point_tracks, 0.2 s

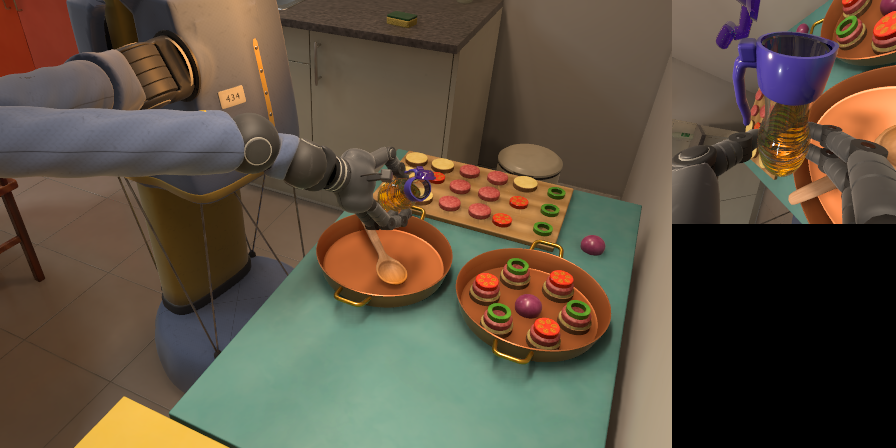R 120 -55 1113, 65 15 74, -11 99 -10, 50, tips 0 -39 176, 15 33 178, -15 35 178. Base. Camera 729, 0 -81 -59
0: (358.6, 181.4, 1.024)
1: (399.8, 175.8, 1.117)
2: (396.0, 212.3, 1.110)
3: (0.000, -0.039, 0.176)
4: (0.015, 0.033, 0.178)
5: (-0.015, 0.035, 0.178)
base: (0.000, 0.000, 0.000)

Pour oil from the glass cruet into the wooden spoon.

0: (346.2, 190.4, 1.019)
1: (385.9, 181.8, 1.113)
2: (383.7, 211.0, 1.112)
3: (0.000, -0.016, 0.170)
4: (0.015, 0.015, 0.173)
5: (-0.015, 0.017, 0.173)
